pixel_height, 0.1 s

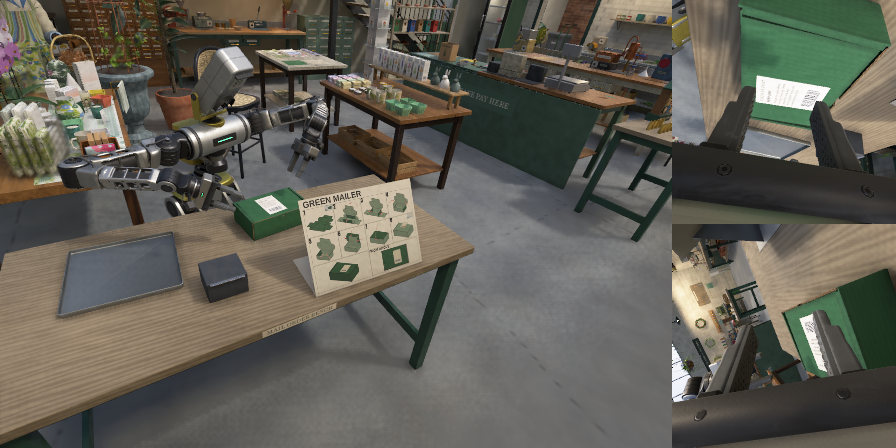R -297 630 1021, 88 42 20, -41 91 -10, 50. L -121 625 1267, -39 87 -31, 62 0 -79, 50. Base. Camera 806, 4 56 83, 100 -7 0

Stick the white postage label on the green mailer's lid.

done
